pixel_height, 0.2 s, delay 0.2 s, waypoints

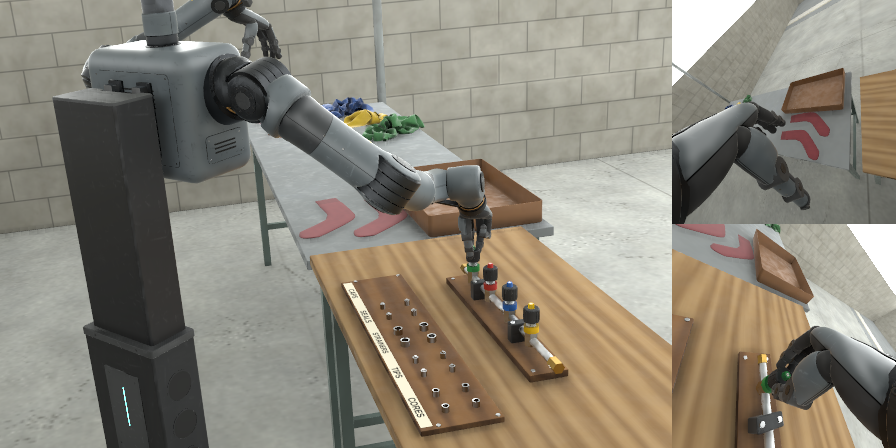R 267 737 1829, 0 100 -1, 38 1 92, 22, tips 16 27 123, 25 65 124, 6 66 124, -13 41 59. L -218 310 2186, 0 100 0, -61 0 -79, 96, tips 17 13 122, 29 -106 123, 6 -107 125, -18 -107 121. Base. Camera 841, -2 34 94, 100 7 0

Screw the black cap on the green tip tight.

R471249103501593498486t504519494i499490497m500490496r500501498 L259056531500500500500
